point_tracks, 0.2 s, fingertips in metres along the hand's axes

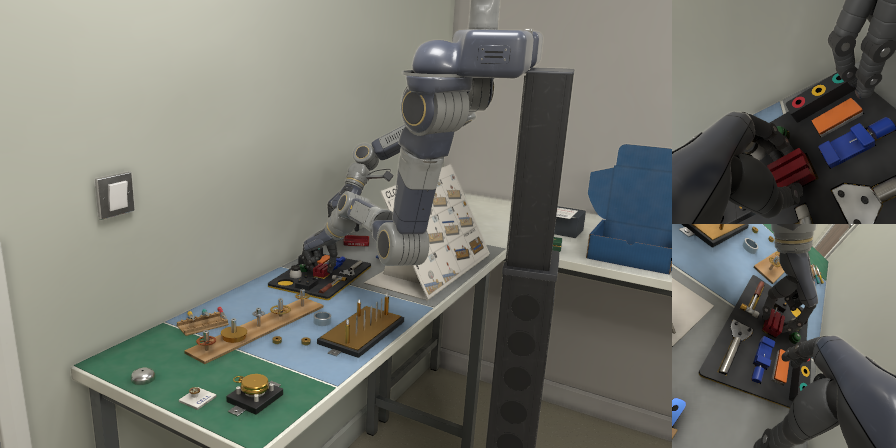R 30 23 1865, -2 95 30, -61 23 -76, 95, tips 15 -8 124, 24 102 125, 6 102 125, -10 40 66, -21 39 59. L -39 121 1737, 5 90 43, 90 15 -42, 30, tips 16 -24 124, 24 -69 126, 6 -69 125, -10 -43 56, -22 -41 51. Base. Camera 666, 2 -95 -30
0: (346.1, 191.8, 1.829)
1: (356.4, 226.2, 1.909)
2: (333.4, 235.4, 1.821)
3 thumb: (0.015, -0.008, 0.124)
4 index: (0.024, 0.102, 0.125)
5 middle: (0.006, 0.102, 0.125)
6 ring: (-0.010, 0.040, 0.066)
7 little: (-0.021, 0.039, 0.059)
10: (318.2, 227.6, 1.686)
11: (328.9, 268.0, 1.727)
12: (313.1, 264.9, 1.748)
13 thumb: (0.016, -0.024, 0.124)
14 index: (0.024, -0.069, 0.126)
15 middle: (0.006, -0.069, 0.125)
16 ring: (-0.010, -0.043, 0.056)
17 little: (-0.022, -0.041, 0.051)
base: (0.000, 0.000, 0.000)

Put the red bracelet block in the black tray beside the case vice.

10: (318.0, 229.6, 1.687)
11: (326.5, 269.4, 1.731)
12: (315.2, 267.1, 1.746)
13 thumb: (0.016, -0.028, 0.124)
14 index: (0.024, -0.067, 0.126)
15 middle: (0.006, -0.067, 0.125)
